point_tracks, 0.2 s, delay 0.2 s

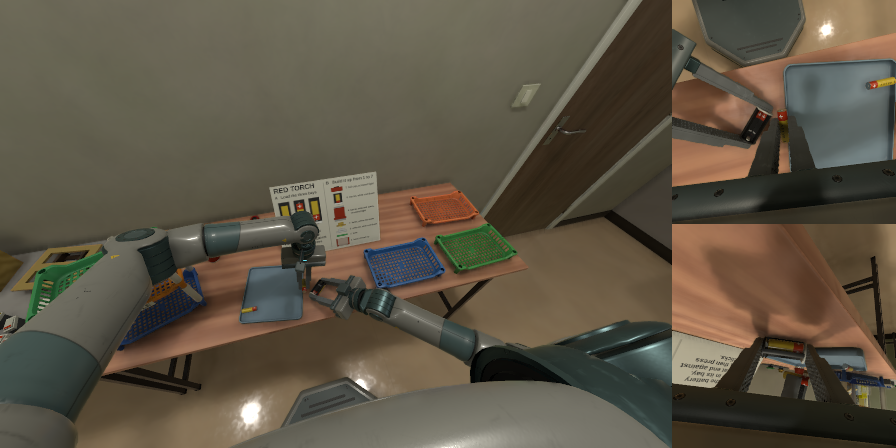R -60 232 801, -72 4 70, -52 64 -57, 62. L -109 206 766, -8 76 64, -98 4 -18, 13. Base. Camera 776, 0 -66 -75
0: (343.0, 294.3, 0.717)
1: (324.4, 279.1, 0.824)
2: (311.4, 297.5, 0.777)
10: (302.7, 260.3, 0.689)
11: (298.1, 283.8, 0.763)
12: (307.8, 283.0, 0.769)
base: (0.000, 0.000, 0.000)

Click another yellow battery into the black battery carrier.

0: (343.1, 294.3, 0.717)
1: (323.8, 280.1, 0.821)
2: (312.3, 296.3, 0.780)
10: (311.9, 253.3, 0.706)
11: (307.1, 276.9, 0.780)
12: (312.0, 279.4, 0.774)
